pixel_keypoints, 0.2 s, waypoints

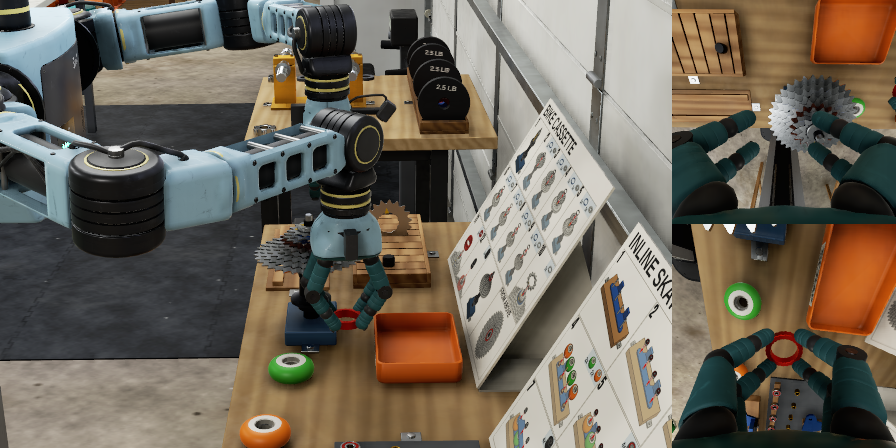R 13 109 1367, 1 94 35, 99 -5 12, 19, tips 19 -17 130, 19 18 130, -19 17 130, -19 -16 130. L -9 -45 1536, 2 94 35, -1 35 -94, 51, tips 18 33 117, 19 -34 117, -19 -33 117, -19 33 117. Base. Camera 682, -2 -94 -35

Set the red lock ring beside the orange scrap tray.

R517566488507701491528702486t500507498i501486495m501490497r500512496 L473340475474481476475457474t500500500i500500499m500500500r500500500 B500500500
